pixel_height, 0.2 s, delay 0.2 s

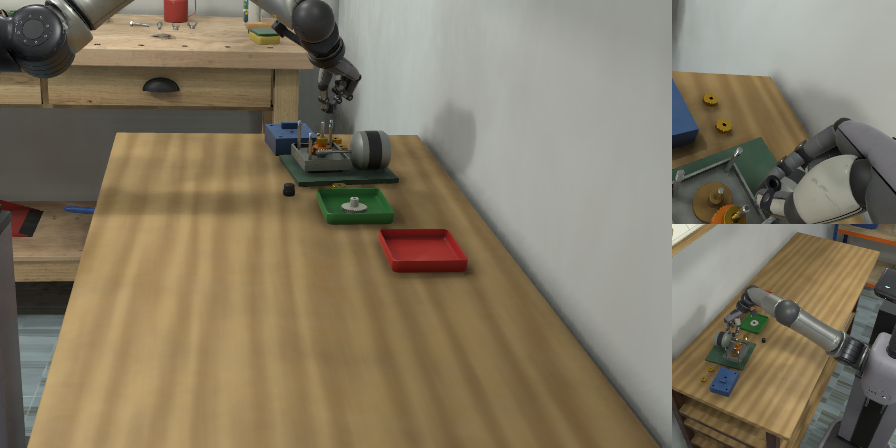R 9 419 1785, -18 96 23, 77 0 64, 3, tips 13 28 105, 14 49 106, 5 38 52, -9 36 47. Base. Camera 549, 1 34 94, 100 -4 0

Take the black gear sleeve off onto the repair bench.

R366123116499541499497t501508498i501492497m500500500r500500500 B500500500
